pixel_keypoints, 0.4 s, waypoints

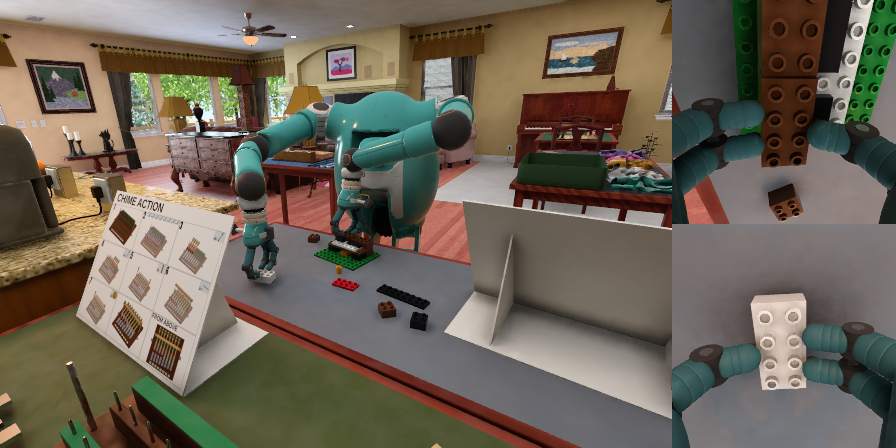R -195 130 885, 4 94 33, 33 -32 89, 25, tips 0 -23 130, 12 19 131, -12 19 131. L 31 36 1060, -9 97 22, -68 10 -72, 26, tips 0 23 129, 12 -20 131, -12 -20 131. Base. Camera 436, -4 -94 -33

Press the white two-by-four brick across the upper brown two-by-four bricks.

R420509500422576508429569493t500511494i500491496m500491496 L513466503506523509513520499t500483490i500513495m500514494 B500500500
